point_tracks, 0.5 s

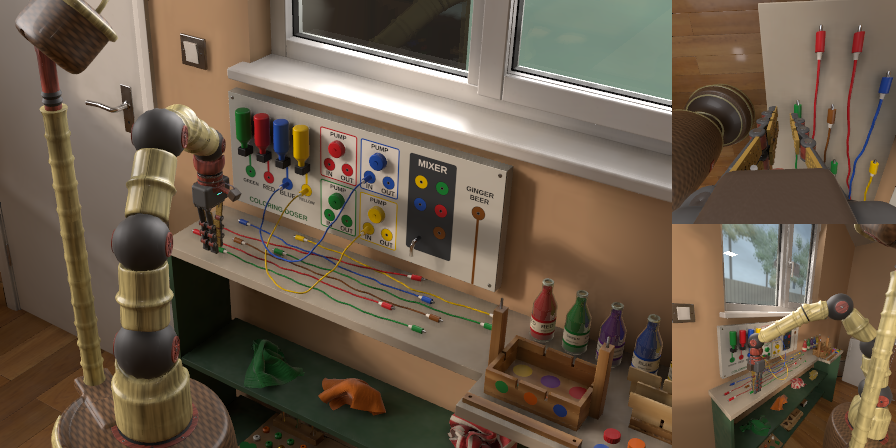R -313 46 2523, 0 86 51, 57 -41 71, 19. Base. Camera 1346, 0 -87 -50
0: (210.9, 200.1, 2.462)
1: (208.7, 244.1, 2.509)
2: (218.7, 237.6, 2.537)
base: (0.000, 0.000, 0.000)

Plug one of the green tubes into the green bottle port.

0: (221.1, 205.5, 2.486)
1: (218.9, 249.0, 2.533)
2: (228.6, 242.5, 2.561)
